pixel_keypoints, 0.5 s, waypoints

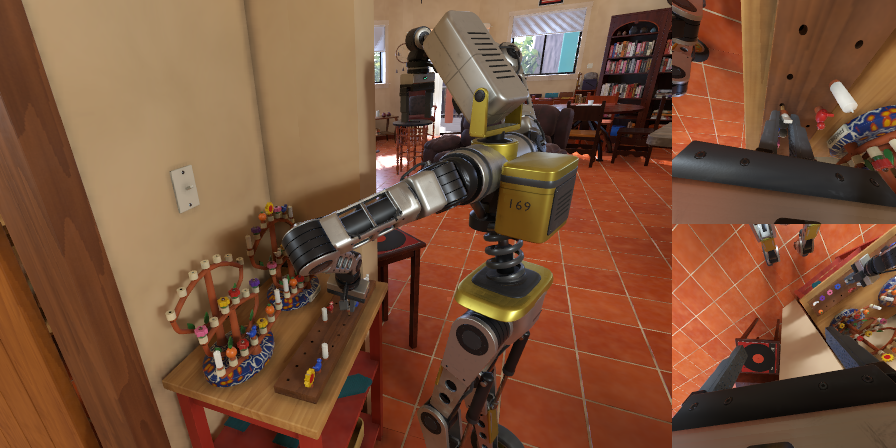R 246 -329 1100, 6 92 38, -72 30 -62, 110. L 38 245 1080, 4 72 70, -93 -23 29, 14. Base. Camera 1456, -6 -92 -38

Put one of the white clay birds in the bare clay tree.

R580274500 L478559413477597419485601421 B500500500
